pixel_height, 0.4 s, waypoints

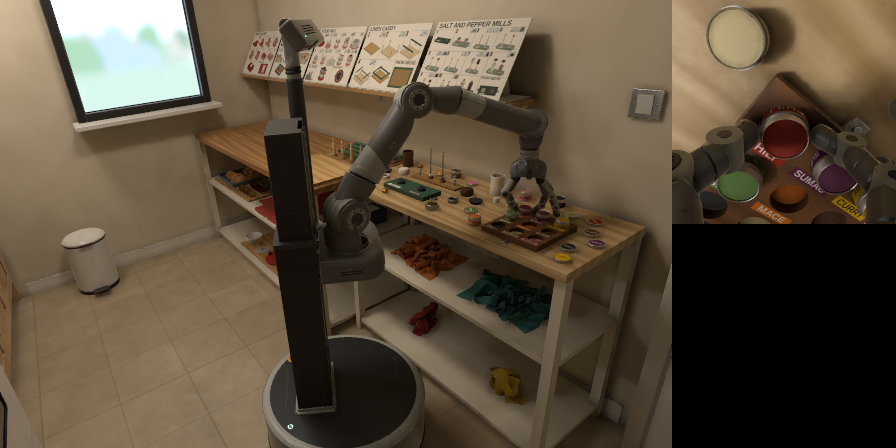R 596 631 1393, 2 100 -1, 95 -3 -31, 43, tips 0 -33 175, 30 94 176, 0 33 178, -30 94 176. Base. Camera 675, -3 42 91, 100 8 0

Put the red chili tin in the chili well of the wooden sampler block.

R524206043500500500523t500484501i500526484m500508500r500526484 B500500501
